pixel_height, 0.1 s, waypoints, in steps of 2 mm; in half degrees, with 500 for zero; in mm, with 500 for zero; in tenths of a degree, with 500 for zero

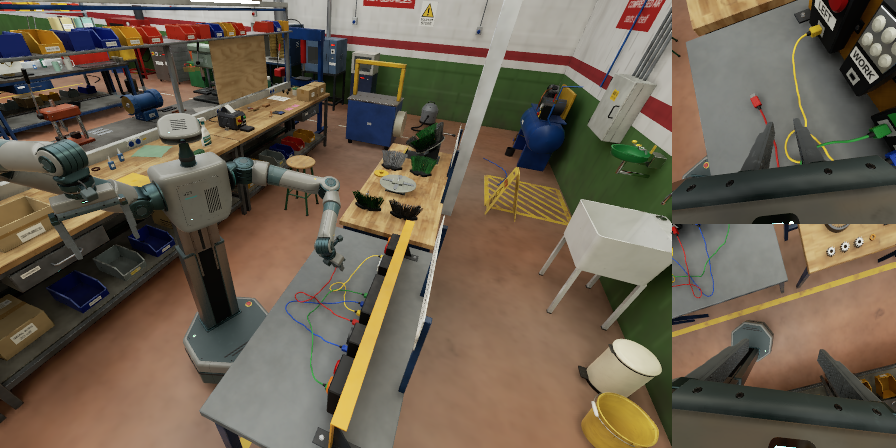R -616 579 652, 0 100 0, -73 0 -68, 128. L 67 1092 1118, 30 87 40, 80 0 -60, 36. Base. Camera 1210, 3 59 81, 100 -5 0

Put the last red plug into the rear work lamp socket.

R107242315500500500500 L336259053500467500500 B500500500
